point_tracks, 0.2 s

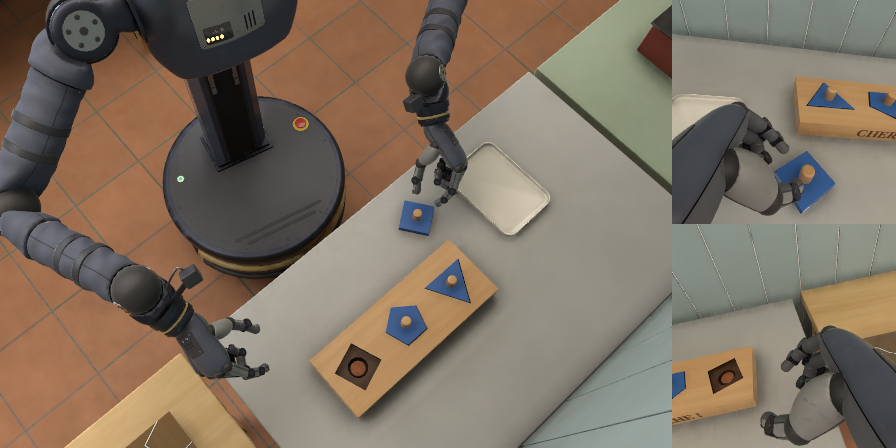R -128 204 1114, 68 9 73, 25 90 -36, 32, tips 15 14 124, 15 79 126, 6 44 74, -10 40 66, -22 39 60. L 177 -57 1303, -36 80 48, -85 -49 19, 18, tips 15 -24 124, 15 -70 125, 7 -44 74, -10 -41 66, -22 -39 60. Base. Camera 1254, 0 -36 -93
0: (195.3, 350.9, 1.027)
1: (252.9, 332.5, 1.123)
2: (259.8, 363.5, 1.104)
3: (0.015, 0.014, 0.124)
4: (0.015, 0.079, 0.126)
5: (0.006, 0.044, 0.074)
6: (-0.010, 0.040, 0.066)
7: (-0.022, 0.039, 0.060)
10: (455.4, 138.7, 1.246)
11: (419.0, 188.2, 1.307)
12: (436.6, 197.9, 1.300)
13: (0.015, -0.024, 0.124)
14: (0.015, -0.070, 0.125)
15: (0.007, -0.044, 0.074)
16: (-0.010, -0.041, 0.066)
17: (-0.022, -0.039, 0.060)
base: (0.000, 0.000, 0.000)

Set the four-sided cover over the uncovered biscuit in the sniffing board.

0: (195.3, 351.0, 1.027)
1: (253.0, 332.7, 1.123)
2: (259.7, 363.4, 1.104)
7: (-0.021, 0.039, 0.059)
10: (449.3, 150.1, 1.258)
11: (413.1, 198.4, 1.319)
12: (431.2, 208.4, 1.311)
14: (0.015, -0.071, 0.125)
16: (-0.010, -0.040, 0.066)
17: (-0.021, -0.040, 0.059)
